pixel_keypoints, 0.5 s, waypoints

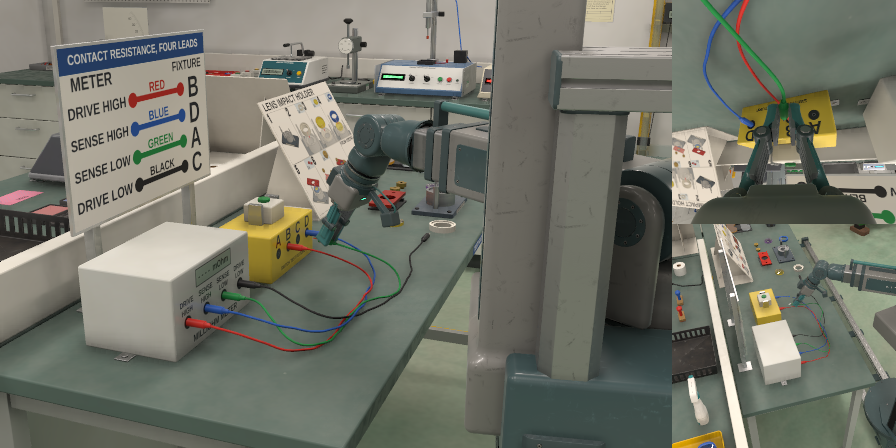R -13 19 1411, -39 73 57, -63 24 -74, 11. Base. Camera 530, 0 -95 -30

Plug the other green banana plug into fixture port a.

R498460511469534497465540500
